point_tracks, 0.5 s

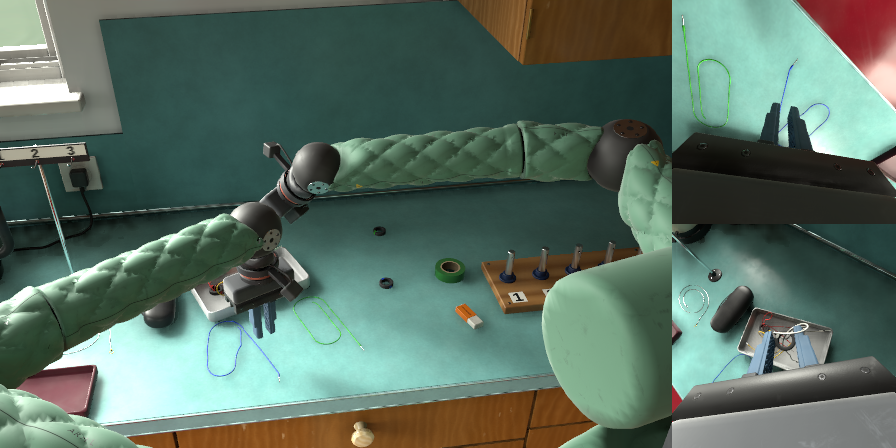R -148 -6 1311, -56 43 71, 52 -48 71, 28. L -126 181 1189, 1 83 56, -85 31 -43, 13. Camera 889, -2 -83 -56
0: (290.6, 190.8, 1.226)
1: (251.0, 225.7, 1.294)
2: (265.8, 213.8, 1.328)
10: (257.7, 272.8, 1.121)
11: (254.5, 330.2, 1.182)
12: (271.3, 323.3, 1.196)

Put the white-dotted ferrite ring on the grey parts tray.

0: (281.3, 223.2, 1.282)
1: (248.0, 251.4, 1.359)
2: (254.2, 246.1, 1.374)
10: (257.4, 272.7, 1.120)
11: (254.3, 330.2, 1.181)
12: (271.1, 323.3, 1.195)
